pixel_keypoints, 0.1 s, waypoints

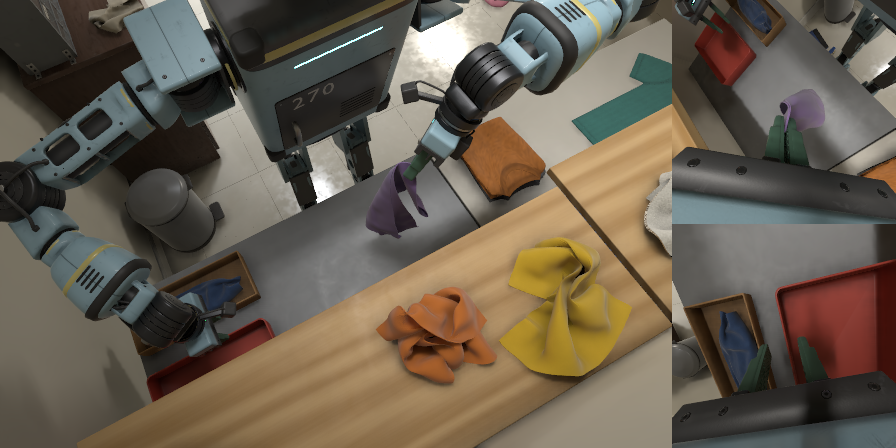R -251 222 883, 18 31 93, 47 81 -36, 36. L 137 -95 742, -38 54 75, 42 -62 66, 3. Base. Camera 1045, -6 -37 -93

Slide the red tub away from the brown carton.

R344659509366649508375684508 L612348495579414500570423498 B500500500
